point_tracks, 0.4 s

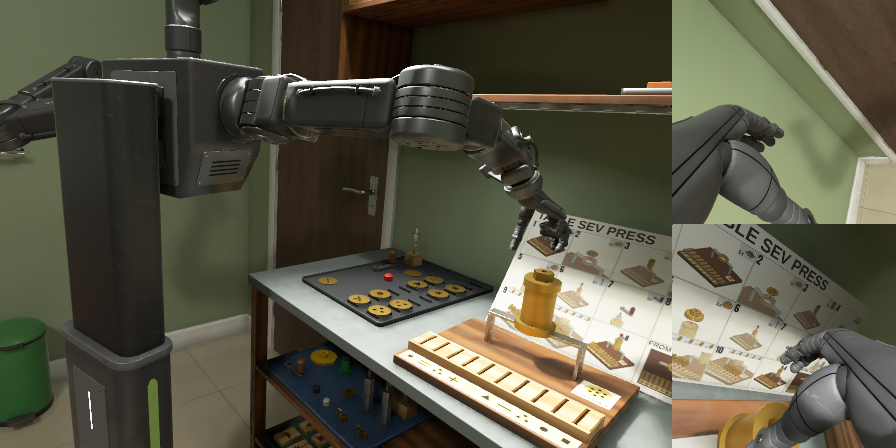R 384 41 861, -6 97 25, 99 3 15, 76, tips 12 -5 105, 20 84 105, 5 84 105, -8 34 55, -18 33 50. L -654 -327 1404, 0 83 56, -19 55 -82, 81, tips 13 10 103, 18 -89 104, 3 -90 105, -11 -90 102, -24 -88 86. Base. Camera 1304, 6 -97 -24
0: (545.9, 182.3, 0.832)
1: (511.6, 243.6, 0.854)
2: (557.7, 244.6, 0.868)
3: (0.012, -0.005, 0.105)
4: (0.020, 0.084, 0.105)
5: (0.005, 0.084, 0.105)
6: (-0.008, 0.034, 0.055)
7: (-0.018, 0.033, 0.050)
10: (115.8, 79.9, 1.337)
11: (116.9, 124.4, 1.362)
12: (135.1, 113.0, 1.445)
13: (0.013, 0.010, 0.103)
14: (0.018, -0.089, 0.104)
15: (0.003, -0.090, 0.105)
16: (-0.011, -0.090, 0.102)
17: (-0.024, -0.088, 0.086)
base: (0.000, 0.000, 0.000)

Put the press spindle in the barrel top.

0: (539.6, 178.3, 0.841)
1: (506.2, 239.4, 0.862)
2: (552.2, 240.2, 0.876)
3: (0.012, -0.006, 0.105)
5: (0.005, 0.083, 0.105)
7: (-0.017, 0.033, 0.050)
10: (114.6, 82.4, 1.349)
11: (115.9, 126.5, 1.374)
12: (134.0, 115.2, 1.456)
base: (0.008, 0.068, 0.172)
